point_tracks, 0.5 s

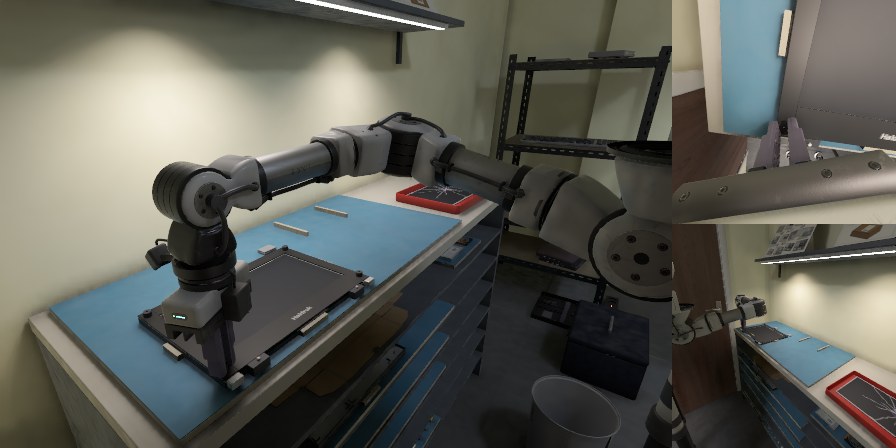R -147 177 479, 2 93 36, 26 -36 90, 12. Base. Camera 376, -2 -93 -36
0: (207.2, 278.3, 0.435)
1: (214.2, 368.5, 0.465)
2: (227.4, 351.7, 0.493)
base: (0.000, 0.000, 0.000)

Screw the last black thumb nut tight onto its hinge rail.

0: (207.4, 278.0, 0.436)
1: (212.9, 362.2, 0.475)
2: (228.9, 357.4, 0.483)
